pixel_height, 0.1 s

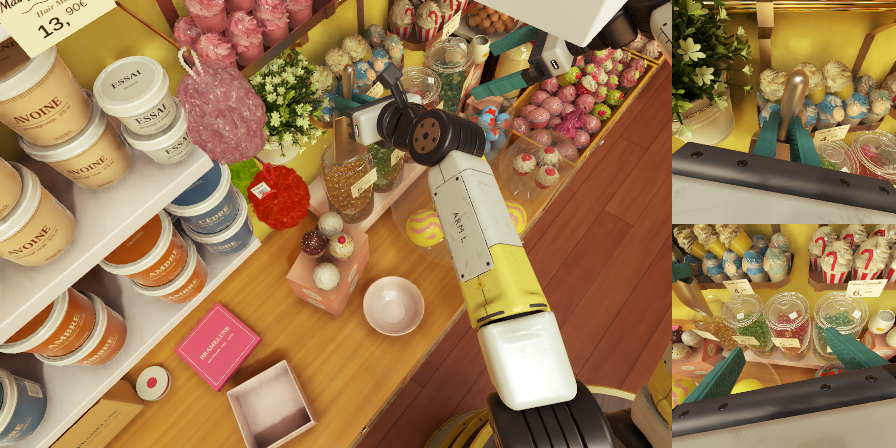R 230 576 609, -68 67 31, 41 0 91, 110. L -33 557 535, -51 44 74, 85 18 49, 17. Camera 934, -8 88 46, 100 9 0

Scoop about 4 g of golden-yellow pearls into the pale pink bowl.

R488068358 L350098375492516504484
